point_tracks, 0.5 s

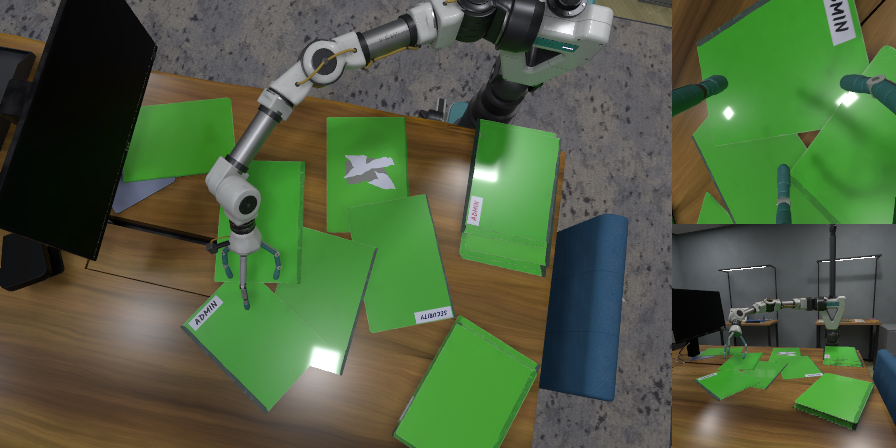R -223 160 1307, -2 76 65, 2 -65 76, 125, tips 0 -69 200, 60 34 200, -60 34 200. Base. Camera 1418, 1 -25 -97
0: (245.6, 251.2, 1.229)
1: (245.9, 305.7, 1.252)
2: (253.9, 264.4, 1.362)
3: (0.000, -0.069, 0.200)
4: (0.060, 0.034, 0.200)
5: (-0.060, 0.034, 0.200)
base: (0.000, 0.000, 0.000)

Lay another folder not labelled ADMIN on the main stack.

0: (249.8, 263.9, 1.292)
1: (249.9, 315.6, 1.315)
2: (257.2, 275.3, 1.425)
